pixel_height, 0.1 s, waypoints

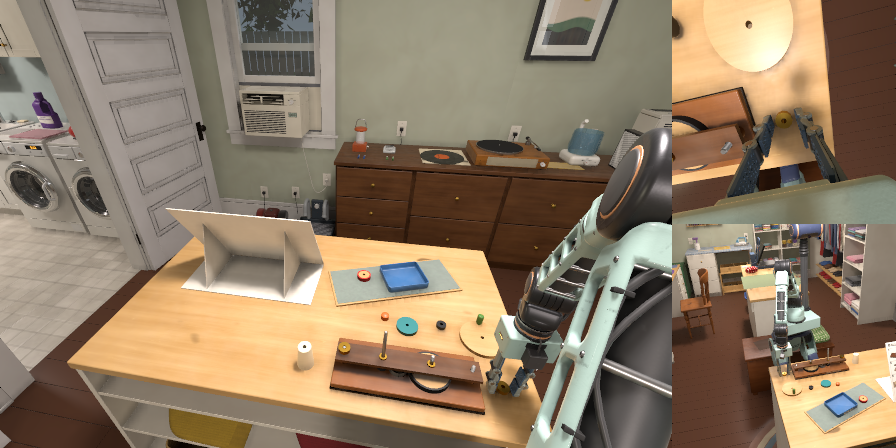R 372 660 403, -1 100 0, 99 1 -13, 38. Base. Camera 684, 0 52 85, 100 0 0

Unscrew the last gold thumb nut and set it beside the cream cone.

R503383024500499499499 B500500500
